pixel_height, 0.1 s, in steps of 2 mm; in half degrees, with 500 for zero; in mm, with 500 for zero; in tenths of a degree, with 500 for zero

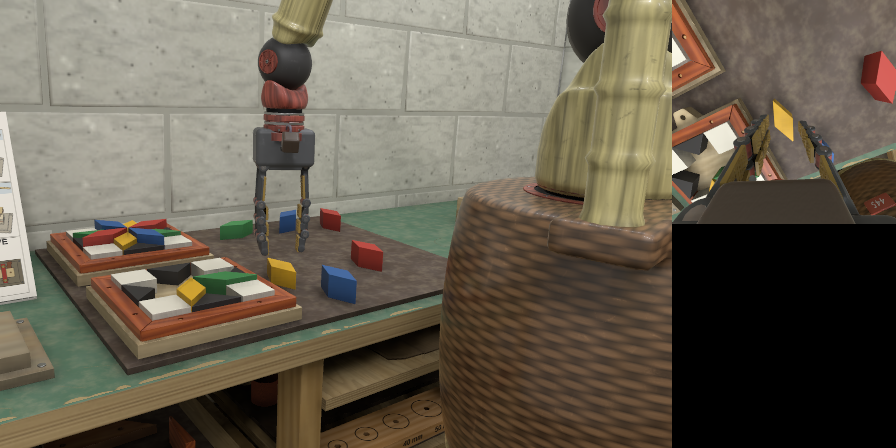R -77 244 895, 1 100 -1, 97 0 25, 47. Base. Camera 1186, 1 23 97, 100 -5 0

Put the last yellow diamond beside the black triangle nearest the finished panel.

R281240470501500500500 B500500500
